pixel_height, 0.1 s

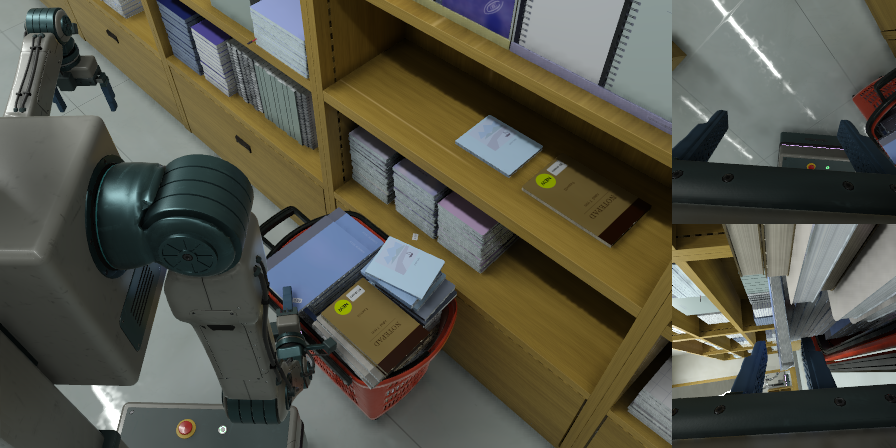R -200 1274 795, -10 12 99, 1 99 -12, 34. L -630 928 1108, 0 100 0, 100 0 -5, 110. Camera 1373, -5 78 62, 100 7 0

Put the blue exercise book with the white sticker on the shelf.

R287292104507500501486 L086104446
